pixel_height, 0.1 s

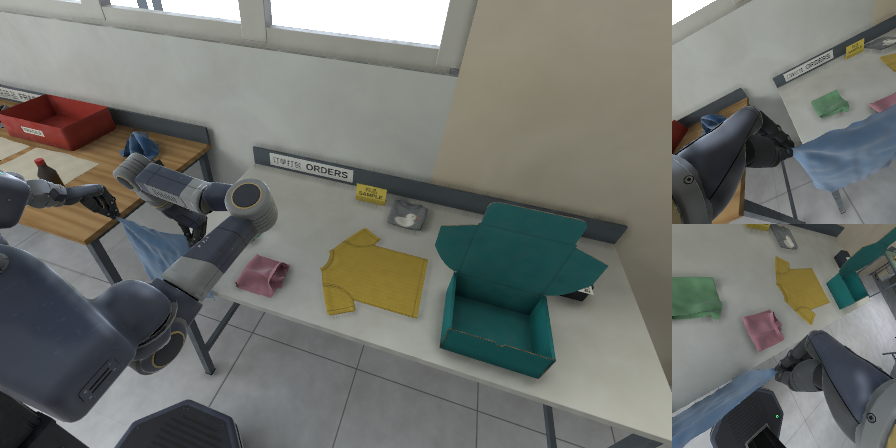R -376 671 692, -21 98 -5, 95 21 21, 0, tips 15 43 125, 21 51 126, 4 47 126, -12 47 121, -28 49 110. L -634 673 781, 32 94 10, -32 20 -92, 0, tips 15 -42 125, 22 -52 126, 4 -50 125, -12 -47 122, -28 -49 109. Base. Camera 923, 2 66 75, 100 -4 0

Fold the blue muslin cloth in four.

R194233247500500500500t501509497i499493498m500497498r500501500l500501500 L116211246500500500501t501488496i498508497m500502499r500499500l500500500 B500500500
